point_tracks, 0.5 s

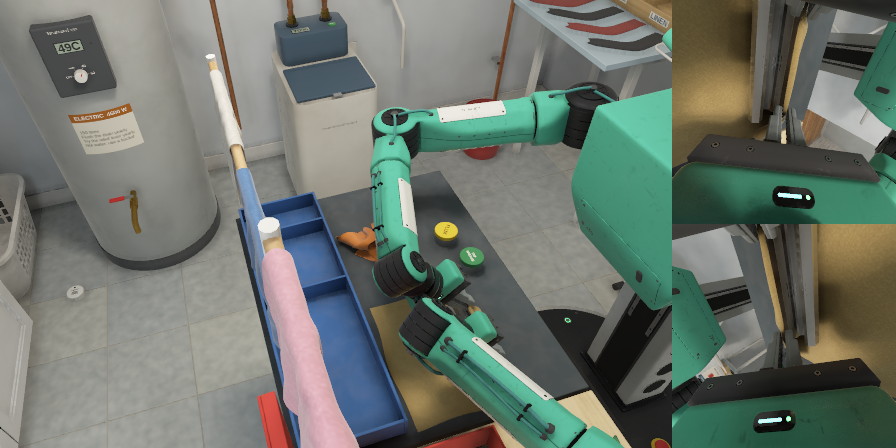R 253 153 1054, 69 34 64, -66 65 37, 6. L 286 234 970, 69 35 64, 67 -64 -37, 7. Base. Camera 923, -5 -70 -71
0: (428.5, 284.6, 0.977)
1: (469.1, 296.9, 1.049)
2: (459.1, 304.8, 1.058)
10: (457.4, 338.4, 0.893)
11: (499.1, 348.0, 0.965)
12: (487.3, 356.4, 0.975)
base: (0.000, 0.000, 0.000)

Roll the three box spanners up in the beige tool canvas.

0: (409.6, 296.3, 0.986)
1: (457.2, 301.6, 1.048)
2: (450.7, 308.0, 1.058)
10: (436.0, 350.1, 0.903)
11: (487.1, 351.9, 0.963)
12: (477.1, 360.4, 0.976)
